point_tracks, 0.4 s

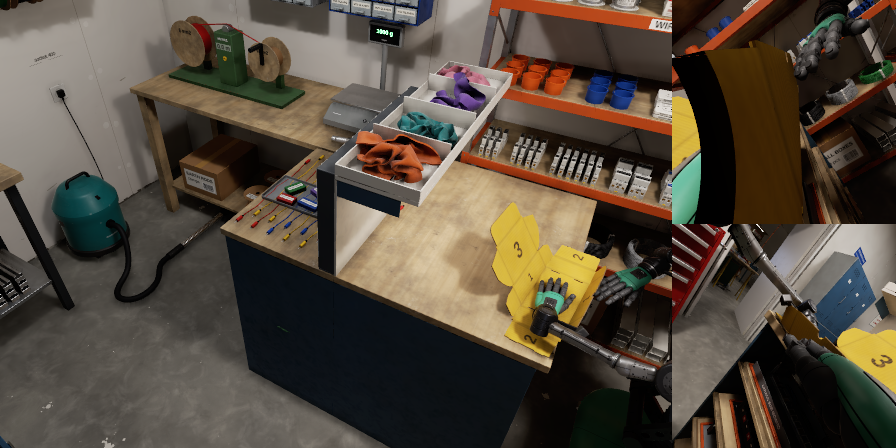R 868 254 1511, -40 81 43, -81 -10 -58, 29, tips 55 104 75, 27 143 97, 4 153 102, -17 142 101, -36 119 90. L 681 280 1528, 28 48 83, -44 84 -33, 30, tips 55 -104 74, 26 -144 96, 4 -154 101, -18 -145 96, -40 -123 83. Base. Camera 1982, 1 -78 -63
0: (639.7, 275.2, 1.460)
1: (617.6, 304.7, 1.525)
2: (610.1, 304.8, 1.497)
3: (0.055, 0.104, 0.075)
4: (0.027, 0.143, 0.097)
5: (0.004, 0.153, 0.102)
6: (-0.017, 0.142, 0.101)
7: (-0.036, 0.119, 0.090)
10: (555.4, 298.8, 1.428)
11: (549.2, 319.3, 1.520)
12: (553.8, 304.9, 1.537)
13: (0.055, -0.104, 0.074)
14: (0.026, -0.144, 0.096)
15: (0.004, -0.154, 0.101)
16: (-0.018, -0.145, 0.096)
17: (-0.040, -0.123, 0.083)
base: (0.000, 0.000, 0.000)

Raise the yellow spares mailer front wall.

0: (624.7, 266.3, 1.467)
1: (607.1, 294.5, 1.542)
2: (597.6, 295.9, 1.518)
5: (0.004, 0.153, 0.103)
6: (-0.018, 0.145, 0.097)
7: (-0.040, 0.125, 0.082)
10: (554.8, 300.6, 1.435)
11: (548.9, 321.9, 1.524)
12: (553.2, 308.5, 1.542)
14: (0.027, -0.143, 0.098)
15: (0.005, -0.149, 0.106)
16: (-0.018, -0.137, 0.105)
17: (-0.040, -0.119, 0.088)
